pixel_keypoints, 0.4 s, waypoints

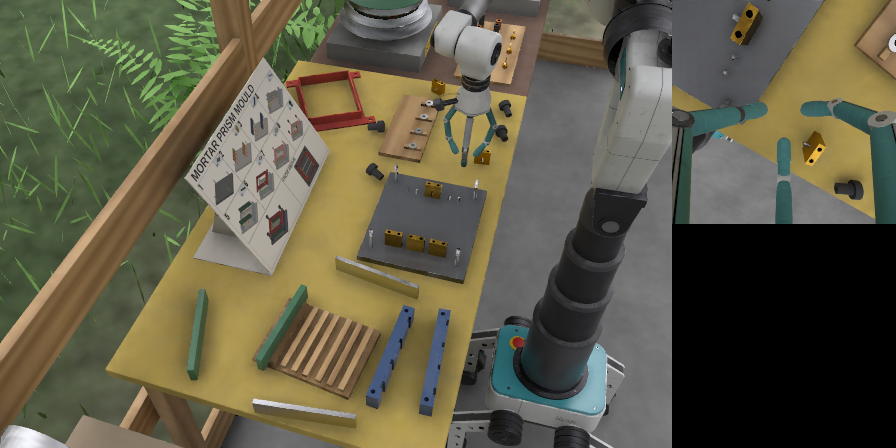R 306 -163 1579, 4 67 74, 24 -73 64, 40, tips 0 -26 200, 23 13 200, -23 13 200. Base. Camera 1166, -4 -67 -74

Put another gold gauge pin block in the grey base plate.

R654310530647382527649356529t500500500i500500500m500500500
